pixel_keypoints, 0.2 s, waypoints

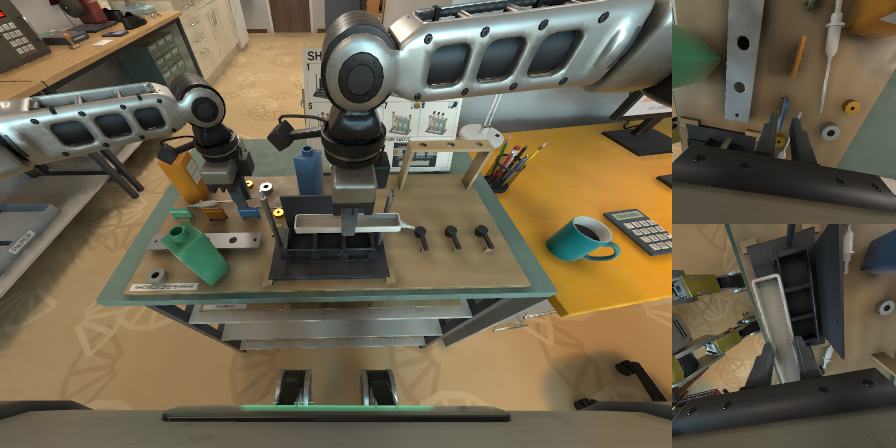R 19 -8 356, 0 62 79, -2 -79 62, 29. L -206 -55 499, 0 61 79, -3 -79 61, 18. Base. Head 0 52. Camera 434, 0 -62 -79

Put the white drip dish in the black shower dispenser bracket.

R499458639499544618498517591 L386393501 B500500500 E501500
